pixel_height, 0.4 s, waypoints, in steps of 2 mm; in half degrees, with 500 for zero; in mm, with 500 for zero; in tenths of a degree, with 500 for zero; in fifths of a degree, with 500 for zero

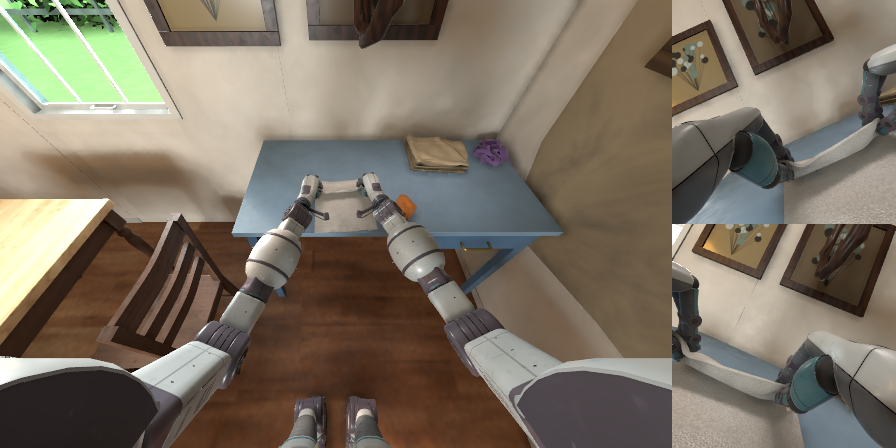R 113 692 751, -24 72 65, -3 -68 74, 0, tips 22 47 154, 31 67 156, 6 66 154. L -78 690 736, 18 72 67, 2 68 -74, 0, tips 23 -45 155, 32 -64 155, 6 -58 153. Base. Head 0 52. Camera 1543, 0 79 61, 100 0 0

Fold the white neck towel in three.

R360191417504500500500t502519493i498486494m501496498 L318192418504499500500t500476492i497515495m500503498 B500500500 E501500
